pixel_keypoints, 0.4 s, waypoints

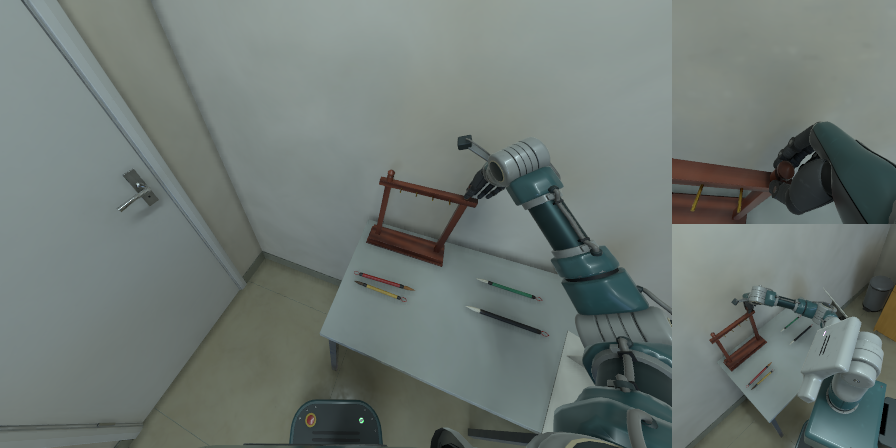R 383 -92 636, -7 50 86, 66 -62 42, 13, tips 16 31 124, 22 59 126, 4 59 125, -12 52 121, -28 54 109. Base. Camera 745, 0 -66 -76

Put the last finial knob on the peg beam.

R661409515629457516632452508t502512496i499491497m500496498l500500500 B500500500
